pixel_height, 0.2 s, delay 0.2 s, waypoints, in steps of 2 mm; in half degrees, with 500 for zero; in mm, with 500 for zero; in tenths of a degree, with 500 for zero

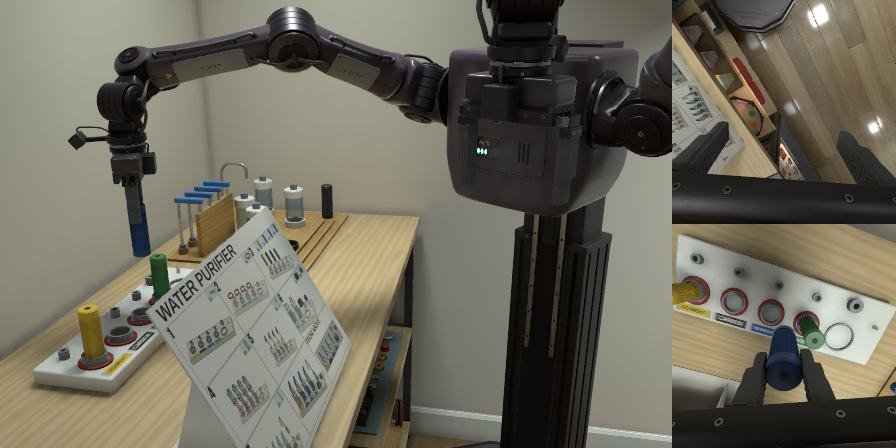R -381 348 1121, 1 100 0, -16 0 99, 32. L 196 187 690, 0 100 0, 68 0 -74, 110. Base. Camera 1363, -1 32 95, 100 2 0

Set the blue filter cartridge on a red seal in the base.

R136212508500500500490 L512181589500500500500 B520515500
